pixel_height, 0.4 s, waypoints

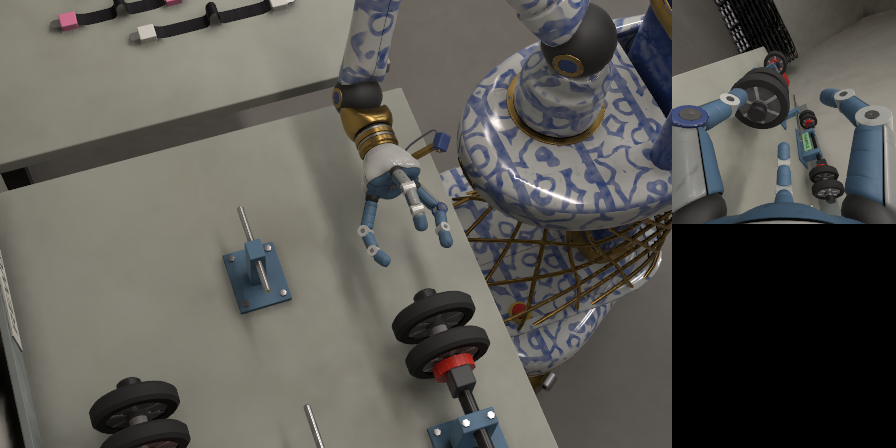R 155 1393 716, 32 1 -95, -82 -50 -28, 91, tips 0 -54 146, 46 27 147, -46 26 147. Base. Camera 1537, 3 88 47, 100 -3 0

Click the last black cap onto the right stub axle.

R415235150499500500501t500500500i501500500m499500500 B500500500
